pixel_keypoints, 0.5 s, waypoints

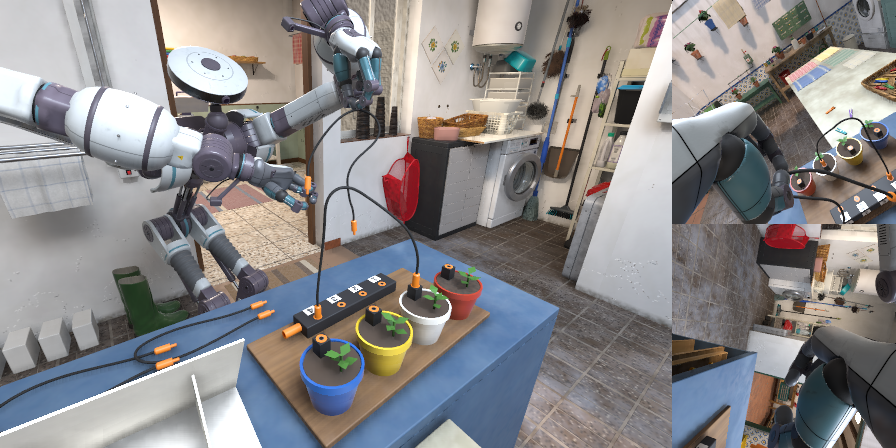R -58 -49 815, 82 56 -10, 35 -36 87, 17, tips 24 32 133, 26 84 135, 9 55 92. L 50 -232 666, 11 96 25, -58 -15 80, 0, tips 24 -48 134, 28 -64 136, 9 -56 79. Base. Camera 455, 0 -92 -39

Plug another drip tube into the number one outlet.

R463437430502483416509472425t500500500i500500500m500500499 L518232500519330504528328496t504477485i505521484m500500500 B500500500
